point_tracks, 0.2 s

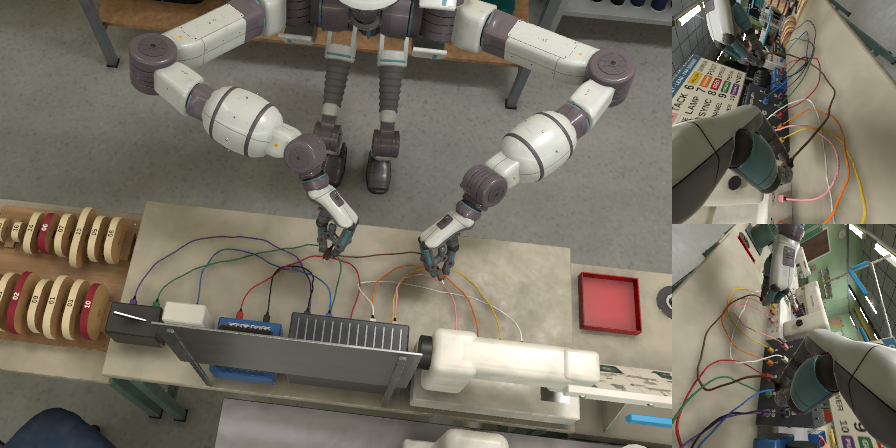R -16 60 1702, -24 82 51, 86 43 -28, 1, tips 20 43 154, 24 73 156, 8 56 79. L 264 117 1759, 11 86 50, 95 -24 21, 2, tips 20 -42 153, 24 -73 155, 9 -56 79. Base. Camera 1757, 1 -42 -91
0: (340.6, 206.6, 1.640)
1: (325.0, 245.4, 1.705)
2: (332.4, 249.2, 1.699)
3: (0.020, 0.043, 0.154)
4: (0.024, 0.073, 0.156)
5: (0.008, 0.056, 0.079)
10: (436.9, 228.4, 1.700)
11: (442.4, 267.7, 1.762)
12: (434.6, 269.9, 1.757)
13: (0.020, -0.042, 0.153)
14: (0.024, -0.073, 0.155)
15: (0.009, -0.056, 0.079)
base: (0.000, 0.000, 0.000)

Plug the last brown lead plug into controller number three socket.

0: (347.7, 218.8, 1.627)
1: (336.5, 259.4, 1.690)
2: (344.1, 261.9, 1.686)
3: (0.023, 0.060, 0.149)
4: (0.027, 0.055, 0.150)
10: (441.5, 240.8, 1.687)
11: (441.9, 280.9, 1.748)
12: (434.3, 281.8, 1.745)
13: (0.022, -0.056, 0.149)
14: (0.026, -0.057, 0.150)
